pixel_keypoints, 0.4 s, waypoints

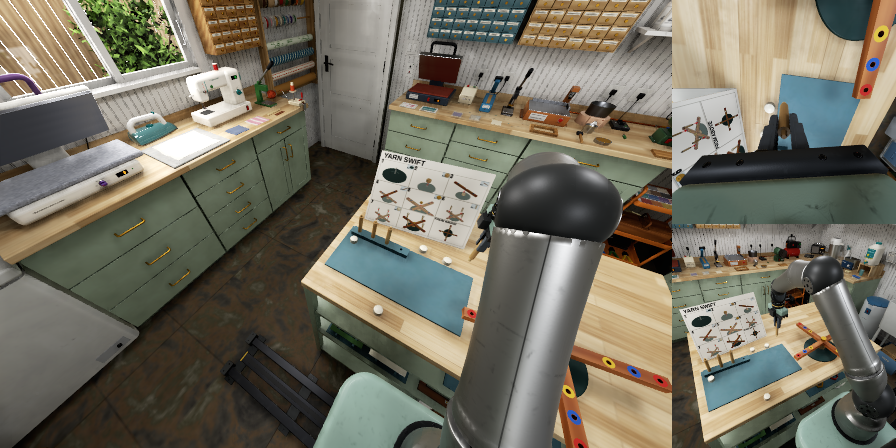R 448 66 690, 0 68 73, -33 69 -65, 15. Base. Camera 728, 0 -68 -73

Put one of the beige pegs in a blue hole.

R730510407697547414702556425 B500500500
